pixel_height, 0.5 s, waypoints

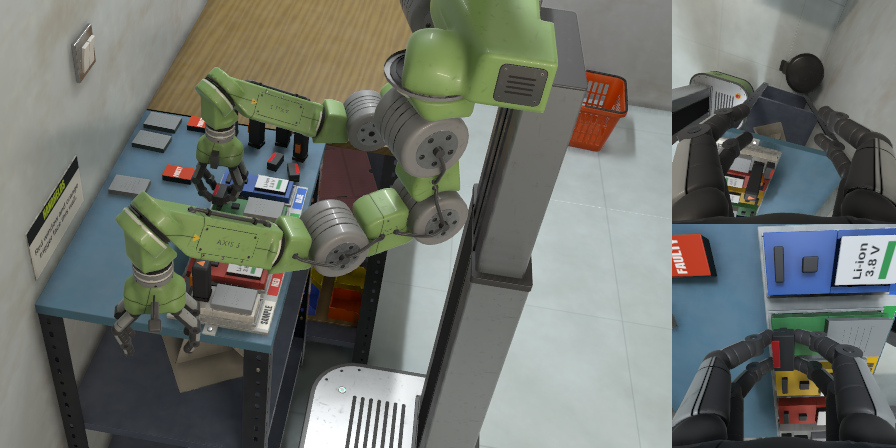R -145 1157 1357, 0 100 0, 99 0 -15, 18, tips 18 -17 145, 18 17 145, -18 16 145, -18 -17 145. L -194 1062 872, 0 100 0, -99 0 -13, 76, tips 18 46 146, 18 -46 147, -18 -46 147, -18 46 147. Base. Camera 1226, 6 67 74, 100 -9 0

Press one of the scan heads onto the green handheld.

R219193061500500500485t500525487i500465480m500465481r500536480 L158338164500502500501t500501500i500499500m500499500r500500500 B500500500
